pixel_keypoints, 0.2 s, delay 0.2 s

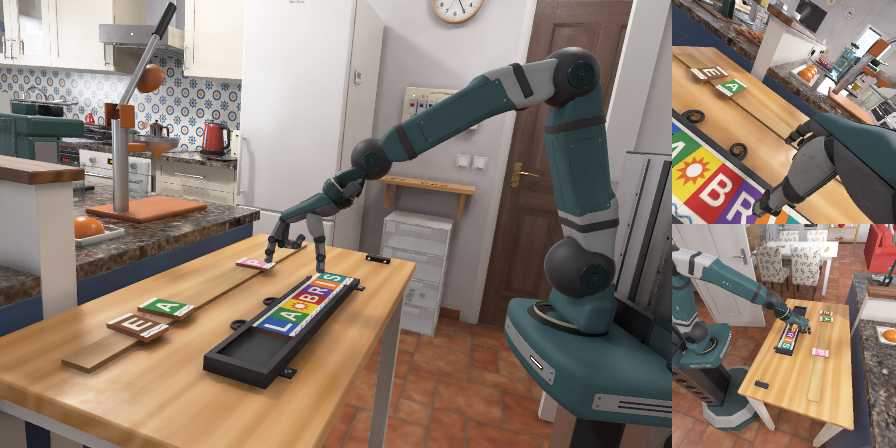R -78 70 785, -15 99 5, -96 -15 25, 61, tips 15 -5 125, 15 99 125, 6 44 74. Camera 308, 10 -97 -22

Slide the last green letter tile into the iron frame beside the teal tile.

R422461435433569424388557425t500500500i500500500m500500500
